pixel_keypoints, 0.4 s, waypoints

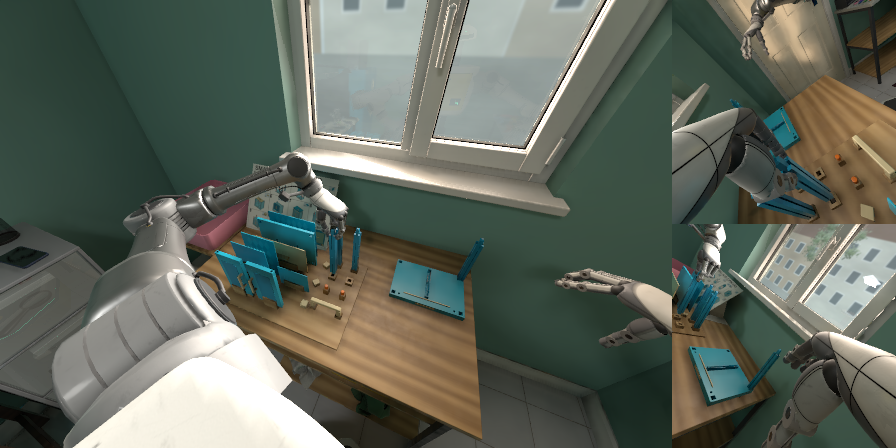R 517 182 466, -11 44 89, -23 -88 41, 104, tips 9 -10 133, 25 112 135, 6 113 135, -11 113 131. L -10 34 706, 3 78 62, -93 -21 31, 6, tips 16 -36 134, 17 -66 135, 7 -49 67, -12 -47 60. Base. Head 42 39. Camera 701, 0 -77 -64

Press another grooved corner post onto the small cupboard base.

R827618500t500500500i500500500m500500500r500500500 L517455428514506434520508438t501486495i502514496m500501501r500500500
